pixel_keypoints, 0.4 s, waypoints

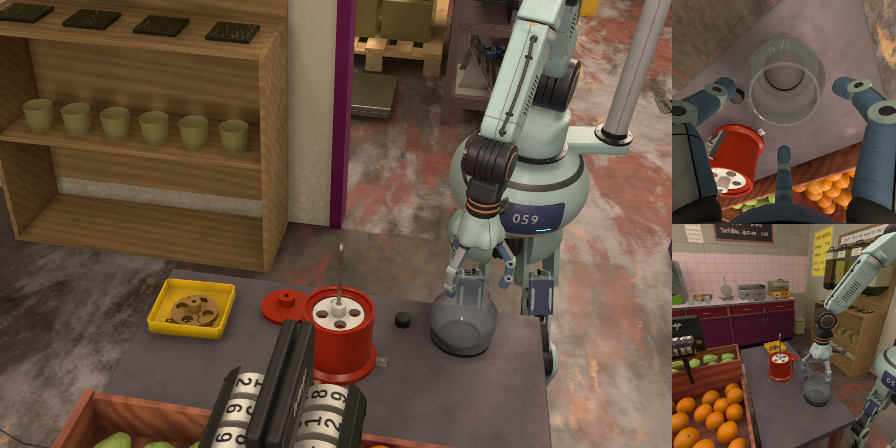R 255 98 1418, -4 82 57, 29 55 -78, 107, tips 0 -61 147, 53 31 147, -53 31 147. Camera 1786, 3 -83 -56

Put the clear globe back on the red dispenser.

R639522516616568516645631514t500500500i500500500m500500500
